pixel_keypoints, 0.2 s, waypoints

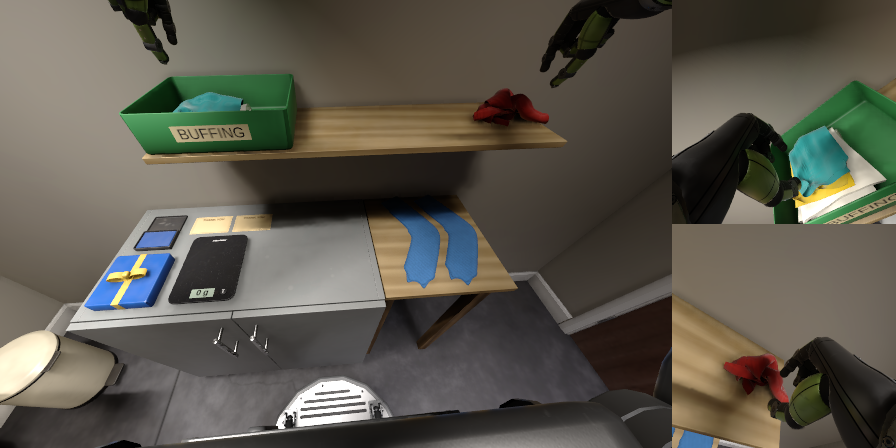R 401 -283 414, 5 47 88, 6 -88 47, 19, tips 15 23 124, 15 71 125, 6 43 74, -10 40 66, -21 39 60. L -268 -284 353, -9 47 88, 9 88 -46, 24, tips 15 -19 124, 15 -74 125, 6 -43 74, -10 -40 66, -21 -39 60. Base. Camera 1380, 0 -67 -75

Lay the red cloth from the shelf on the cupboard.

R764139514708278509702264503t500500500i500500500m500500500r500500500l500500500 L267095501t500500500i500500500m500500500r500500501l500500500 B500500500
